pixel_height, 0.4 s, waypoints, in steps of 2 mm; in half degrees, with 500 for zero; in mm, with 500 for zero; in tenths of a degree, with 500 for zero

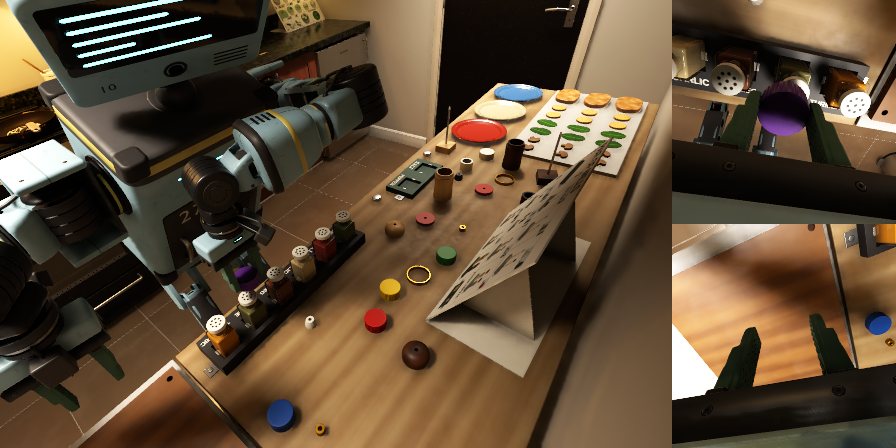R -376 441 235, 1 100 1, 74 -2 67, 48. L -222 490 460, 0 100 0, -66 0 -75, 44. Base. Camera 1479, -7 64 77, 99 10 0

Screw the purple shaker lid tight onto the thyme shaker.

R093384519499500500500 L244282488499496500491 B500500500
